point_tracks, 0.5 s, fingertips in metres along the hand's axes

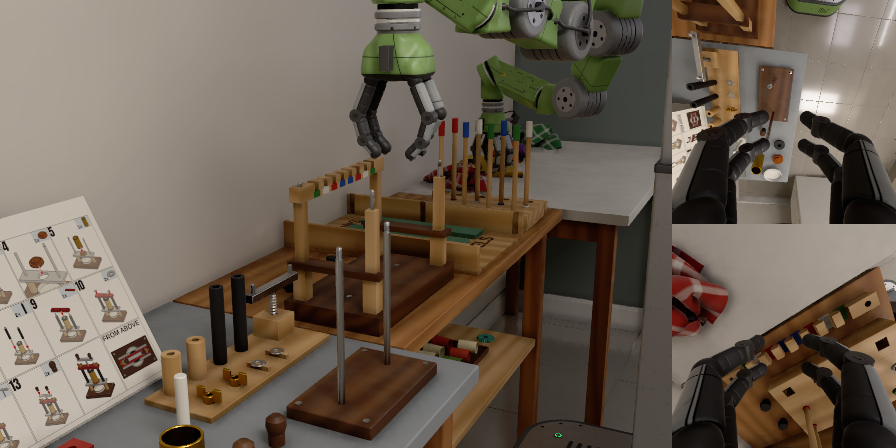R 430 -161 2216, 4 96 27, 50 21 -84, 41, tips 19 -29 147, 18 29 147, -18 29 147, -18 -29 147. L 83 -103 1074, 2 97 26, 91 9 -41, 34, tips 18 25 146, 18 -25 146, -18 -25 146, -18 25 146. Base. Camera 1301, -2 -96 -26
0: (491.4, 121.3, 2.184)
1: (483.4, 163.0, 2.242)
2: (498.1, 166.4, 2.190)
3 thumb: (0.019, -0.029, 0.147)
4 index: (0.018, 0.029, 0.147)
5 middle: (-0.018, 0.029, 0.147)
6 ring: (-0.018, -0.029, 0.147)
10: (396.7, 54.2, 1.043)
11: (415.9, 146.8, 1.063)
12: (378.3, 144.8, 1.085)
13 thumb: (0.018, 0.025, 0.146)
14 index: (0.018, -0.025, 0.146)
15 middle: (-0.018, -0.025, 0.146)
16 ring: (-0.018, 0.025, 0.146)
base: (0.000, 0.000, 0.000)

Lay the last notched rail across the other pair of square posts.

0: (485.8, 123.3, 2.187)
1: (475.6, 165.5, 2.237)
2: (495.2, 167.5, 2.201)
3 thumb: (0.019, -0.028, 0.147)
4 index: (0.018, 0.028, 0.147)
5 middle: (-0.018, 0.028, 0.147)
6 ring: (-0.018, -0.028, 0.147)
10: (396.7, 54.3, 1.042)
11: (415.9, 146.9, 1.062)
12: (378.2, 144.9, 1.085)
14 index: (0.018, -0.025, 0.147)
